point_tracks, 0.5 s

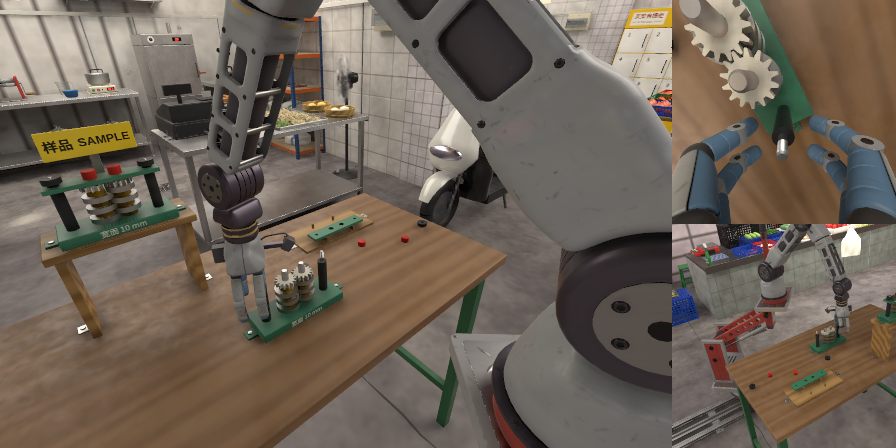R -162 150 645, 1 87 49, 23 48 -85, 55, tips 19 -36 146, 18 36 147, -18 35 147, -18 -35 146. Base. Camera 516, -2 -87 -49
0: (243.2, 248.4, 0.586)
1: (252.1, 287.2, 0.677)
2: (252.8, 313.2, 0.613)
3: (0.019, -0.036, 0.146)
4: (0.018, 0.036, 0.147)
5: (-0.018, 0.035, 0.147)
6: (-0.018, -0.035, 0.146)
base: (0.000, 0.000, 0.000)

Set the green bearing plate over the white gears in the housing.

0: (241.4, 215.7, 0.564)
1: (250.8, 260.2, 0.655)
2: (251.3, 284.5, 0.591)
5: (-0.018, 0.036, 0.146)
